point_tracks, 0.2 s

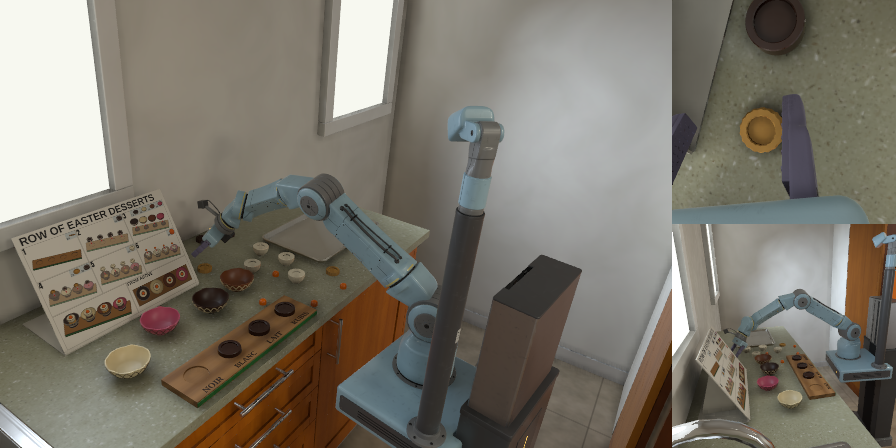R -410 58 1667, -72 58 39, 15 -42 90, 65. Base. Camera 884, 7 -90 -43
0: (228.1, 219.3, 1.620)
1: (198.4, 247.8, 1.629)
2: (208.5, 235.7, 1.705)
base: (0.000, 0.000, 0.000)

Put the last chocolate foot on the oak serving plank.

0: (216.4, 218.6, 1.633)
1: (186.3, 245.1, 1.648)
2: (198.7, 233.2, 1.723)
